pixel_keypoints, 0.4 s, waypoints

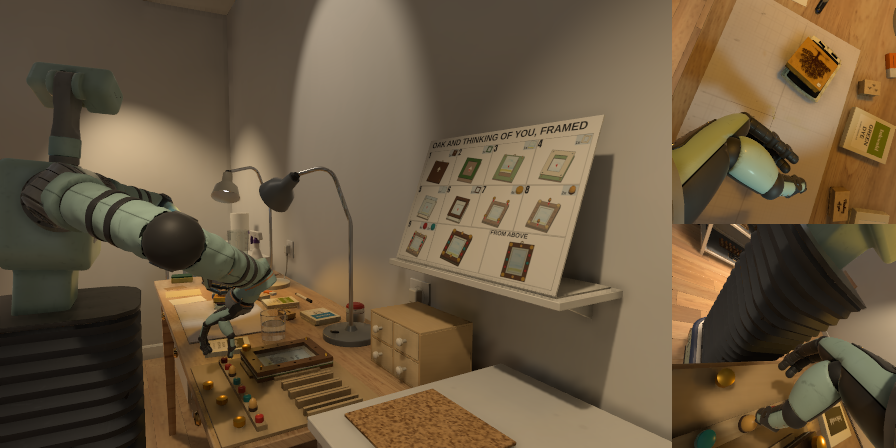R -268 290 956, 1 100 9, -93 -2 37, 50, tips 13 8 104, 18 70 105, 3 70 105. L -354 212 1410, 88 39 27, 46 -83 -31, 13, tips 10 -16 105, 17 -43 105, 3 -42 105. Base. Camera 445, -1 -100 -9

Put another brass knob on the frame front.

R371617470390694491357698448t500500500i500500500m500500500 L360574500395589501393596499t500500500i500501500m500501500 B500500500
